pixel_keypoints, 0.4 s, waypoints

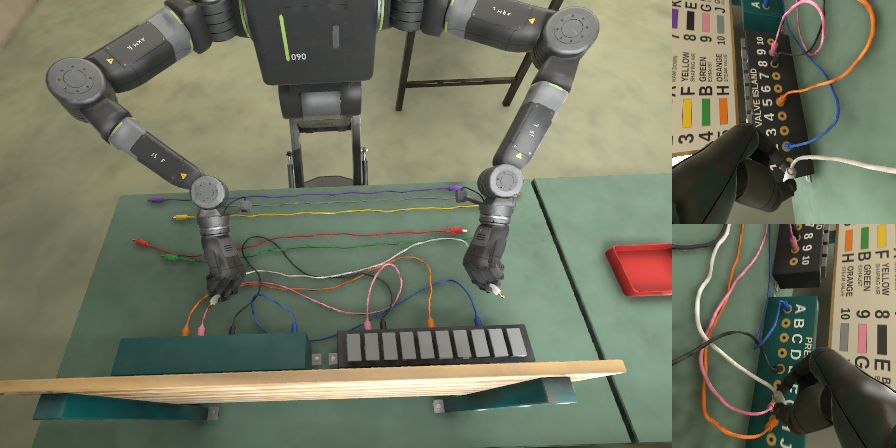R -259 154 748, -44 84 33, 76 54 -35, 0, tips 12 37 124, 17 59 125, 6 45 63, -10 43 56, -22 42 51. L 338 132 742, 46 83 30, 78 -55 30, 2, tips 14 -35 124, 16 -58 125, 7 -45 62, -10 -43 56, -22 -42 51. Base. Camera 809, -3 -50 -87

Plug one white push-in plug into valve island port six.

R402540498388612487398619488t506522491i502478491m500500500r500500500l500500500 L610528495625601486619605491t502489496i502511496m500500500r500501500l501500500 B500500500
